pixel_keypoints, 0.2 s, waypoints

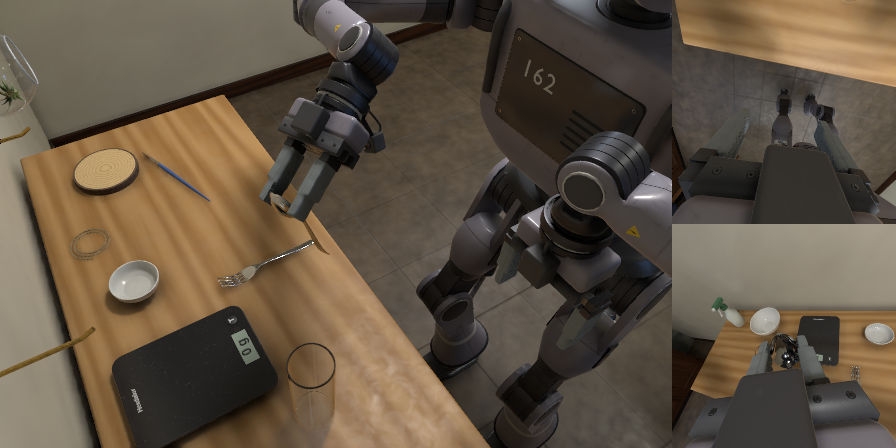R -61 -27 651, -48 87 -5, -76 -39 52, 38. L 239 94 636, 0 66 75, -50 -64 58, 94. Camera 787, 0 -66 -75

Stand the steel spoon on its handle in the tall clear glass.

R513411423480559390443533375 L731518499
